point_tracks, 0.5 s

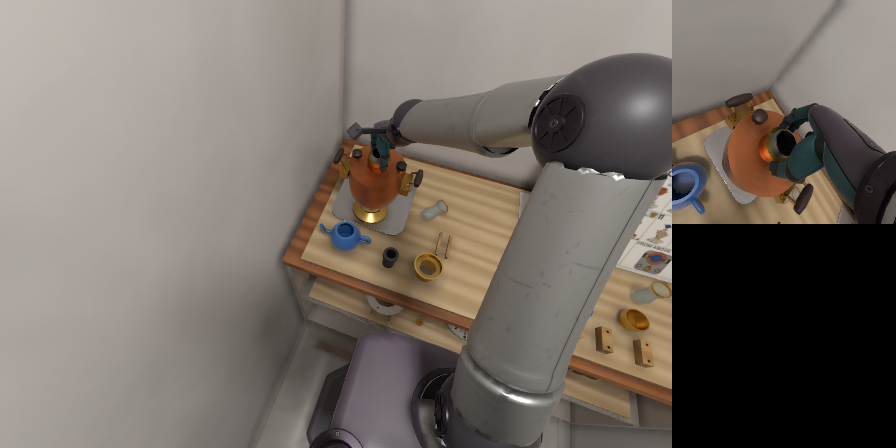R 113 -172 798, 0 53 85, -11 -85 52, 52, tips 14 15 124, 24 82 125, 6 82 125, -10 40 63, -21 39 57. Base. Camera 857, 0 -51 -86
0: (385.5, 118.2, 0.696)
1: (381.5, 166.7, 0.779)
2: (376.4, 146.2, 0.816)
3: (0.014, 0.015, 0.124)
4: (0.024, 0.082, 0.125)
5: (0.006, 0.082, 0.125)
6: (-0.010, 0.040, 0.063)
7: (-0.021, 0.039, 0.057)
base: (0.000, 0.000, 0.000)

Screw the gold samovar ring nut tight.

0: (385.4, 116.8, 0.693)
1: (371.1, 160.1, 0.787)
2: (387.0, 149.6, 0.805)
3: (0.017, 0.036, 0.120)
4: (0.023, 0.070, 0.124)
5: (0.005, 0.069, 0.123)
6: (-0.010, 0.040, 0.059)
7: (-0.021, 0.040, 0.053)
